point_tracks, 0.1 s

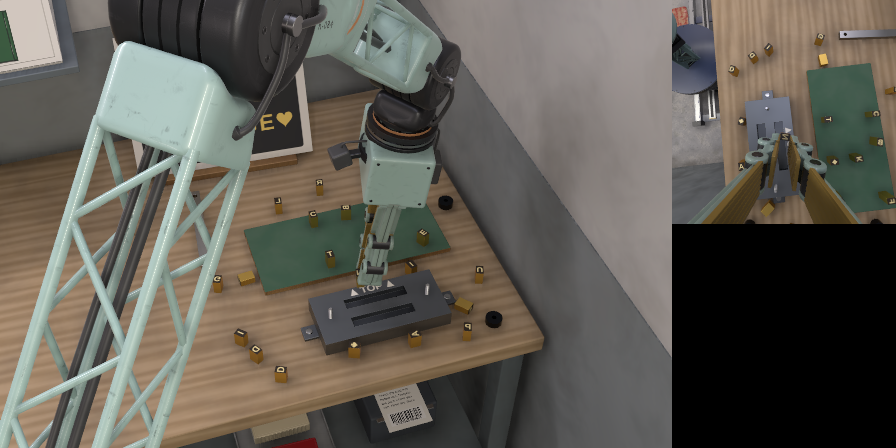R 50 59 1350, -13 73 67, -5 -68 73, 15. Base. Camera 1077, -1 -71 -70
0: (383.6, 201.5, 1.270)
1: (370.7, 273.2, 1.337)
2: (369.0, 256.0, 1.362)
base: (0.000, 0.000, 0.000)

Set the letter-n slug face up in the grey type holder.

0: (377.6, 208.3, 1.267)
1: (363.6, 276.7, 1.339)
2: (359.8, 266.7, 1.353)
